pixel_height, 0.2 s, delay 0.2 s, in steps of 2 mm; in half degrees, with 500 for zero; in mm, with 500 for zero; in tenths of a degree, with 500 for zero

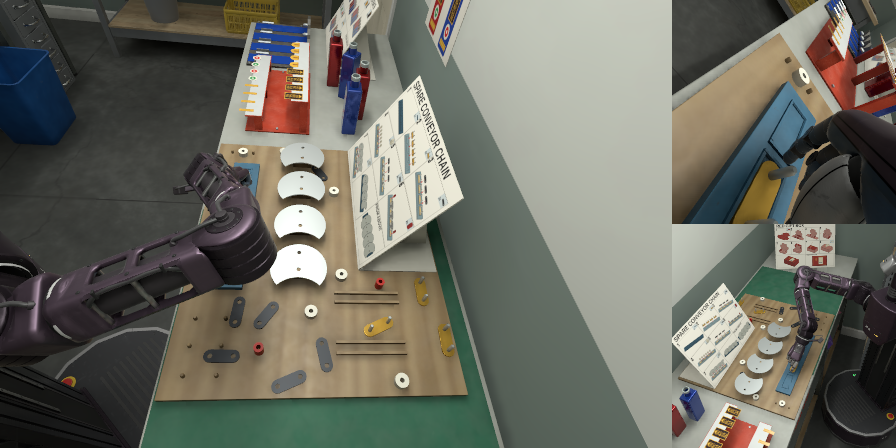R -177 658 582, 22 97 1, -2 -1 100, 45, tips 13 0 104, 13 78 105, 5 37 60, -9 34 51, -18 33 48. Base. Camera 1527, 8 78 61, 99 -11 0

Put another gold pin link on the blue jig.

R237190448500500499499t500501500i500500500m500500502r500500503l501500502 B500500500
